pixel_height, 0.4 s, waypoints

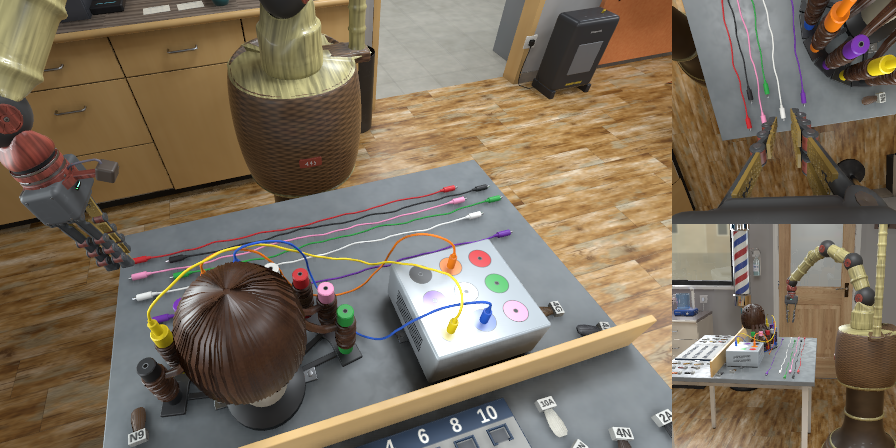R -389 524 423, 12 99 1, 17 -1 -99, 22. Base. Camera 674, -2 74 68, 100 2 0

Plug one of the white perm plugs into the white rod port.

R141279057496487516500
